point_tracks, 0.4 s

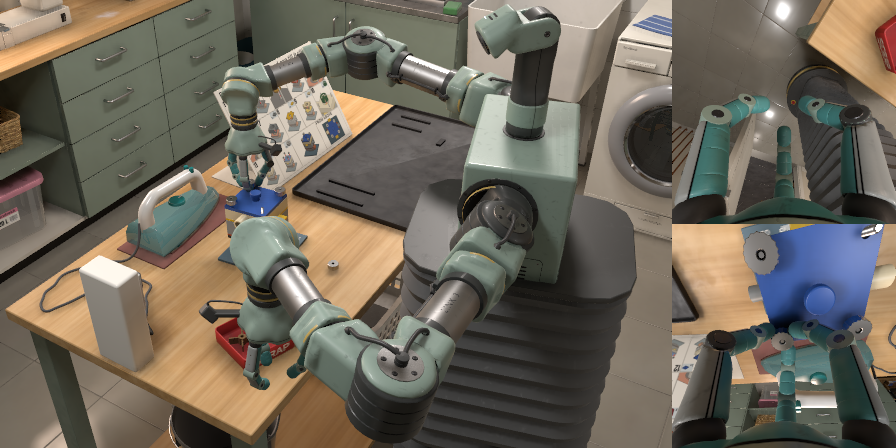R -202 -97 1727, 1 82 57, -91 23 -33, 21, tips 0 -20 146, 16 5 146, -12 13 146. L -95 224 1142, 0 82 57, -49 -49 72, 37, tips 0 27 146, 23 -13 146, -23 -13 146. Base. Camera 1060, 0 -82 -57
0: (244.5, 135.7, 1.659)
1: (256.7, 179.6, 1.734)
2: (240.0, 183.3, 1.721)
3: (0.000, -0.020, 0.146)
4: (0.016, 0.005, 0.146)
5: (-0.012, 0.013, 0.146)
10: (268.8, 309.8, 1.074)
11: (265.2, 357.1, 1.163)
12: (281.2, 380.8, 1.121)
13: (0.000, 0.027, 0.146)
14: (0.023, -0.013, 0.146)
15: (-0.023, -0.013, 0.146)
base: (0.000, 0.000, 0.000)

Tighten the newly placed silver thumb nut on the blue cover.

0: (244.6, 135.8, 1.660)
1: (258.5, 179.3, 1.737)
2: (238.4, 183.8, 1.721)
3: (0.000, -0.024, 0.146)
4: (0.020, 0.008, 0.146)
5: (-0.016, 0.014, 0.146)
10: (268.8, 309.5, 1.074)
11: (265.2, 356.9, 1.163)
12: (281.2, 380.6, 1.121)
13: (0.000, 0.026, 0.146)
